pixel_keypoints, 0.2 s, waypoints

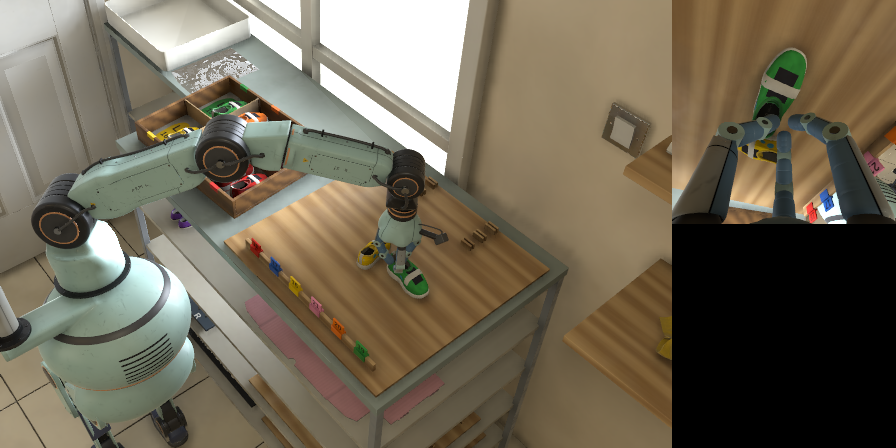R 130 80 1681, -2 70 72, -84 38 -39, 12, tips 0 -14 147, 12 7 146, -12 7 147. Base. Camera 2144, 1 -70 -71

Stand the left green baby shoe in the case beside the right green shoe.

R562503506563556506554563507t500500500i500500500m500499500 B499500500
